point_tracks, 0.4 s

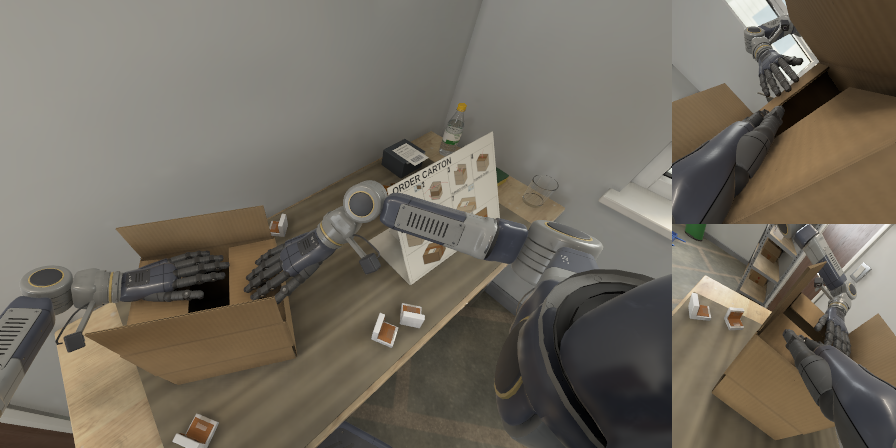R -73 128 624, -11 67 74, -94 17 -30, 28, tips 56 104 74, 27 142 99, 5 152 104, -17 144 98, -40 123 85. L -309 159 653, 44 44 78, -83 53 17, 30, tips 55 -104 74, 26 -144 97, 4 -154 101, -18 -145 97, -40 -122 85. Base. Head -20 50. Camera 780, 0 -64 -77
0: (301.9, 250.0, 0.536)
1: (311.1, 281.7, 0.632)
2: (288.8, 287.1, 0.617)
3: (0.056, 0.104, 0.074)
4: (0.027, 0.142, 0.099)
5: (0.005, 0.152, 0.104)
6: (-0.017, 0.144, 0.098)
7: (-0.040, 0.123, 0.085)
10: (142.2, 279.5, 0.560)
11: (185.4, 301.2, 0.658)
12: (202.5, 290.1, 0.649)
13: (0.055, -0.104, 0.074)
14: (0.026, -0.144, 0.097)
15: (0.004, -0.154, 0.101)
16: (-0.018, -0.145, 0.097)
17: (-0.040, -0.122, 0.085)
base: (0.000, 0.000, 0.000)
head: (-0.350, 0.872)

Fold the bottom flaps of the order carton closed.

0: (296.9, 234.9, 0.458)
1: (317.3, 272.6, 0.553)
2: (292.3, 276.9, 0.548)
4: (0.026, 0.140, 0.100)
5: (0.005, 0.153, 0.102)
6: (-0.017, 0.145, 0.098)
10: (144.8, 281.6, 0.565)
11: (187.4, 302.7, 0.663)
12: (204.1, 291.9, 0.655)
14: (0.026, -0.143, 0.097)
15: (0.004, -0.153, 0.103)
16: (-0.018, -0.144, 0.097)
17: (-0.040, -0.123, 0.085)
head: (-0.352, 0.872)
